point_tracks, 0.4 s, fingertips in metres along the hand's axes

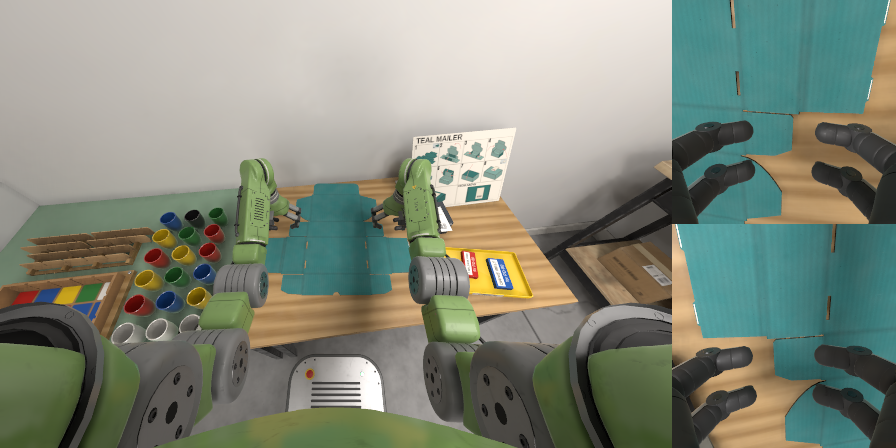R 188 4 831, -14 58 80, -99 -8 -11, 47, tips 18 -31 131, 18 31 131, -18 31 131, -18 -31 131. L -187 4 830, 14 58 81, -99 8 11, 47, tips 18 31 131, 18 -32 131, -18 -32 131, -18 32 131. Base. Head 0 54. Camera 759, 0 -58 -81
0: (397.3, 203.0, 0.734)
1: (394.3, 224.7, 0.835)
2: (377.0, 223.4, 0.827)
3 thumb: (0.018, -0.031, 0.131)
4 index: (0.018, 0.031, 0.131)
5 middle: (-0.018, 0.031, 0.131)
6 ring: (-0.018, -0.031, 0.131)
10: (272.8, 203.0, 0.733)
11: (275.8, 224.7, 0.834)
12: (293.2, 223.2, 0.826)
13 thumb: (0.018, 0.031, 0.131)
14 index: (0.018, -0.032, 0.131)
15 middle: (-0.018, -0.032, 0.131)
16 ring: (-0.018, 0.032, 0.131)
base: (0.000, 0.000, 0.000)
head: (0.002, 0.949)

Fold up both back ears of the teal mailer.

0: (394.6, 210.7, 0.767)
1: (392.0, 230.7, 0.867)
2: (375.4, 229.4, 0.860)
4 index: (0.018, 0.032, 0.131)
5 middle: (-0.018, 0.032, 0.131)
6 ring: (-0.018, -0.032, 0.131)
10: (275.5, 210.6, 0.766)
11: (278.1, 230.6, 0.867)
12: (294.9, 229.3, 0.859)
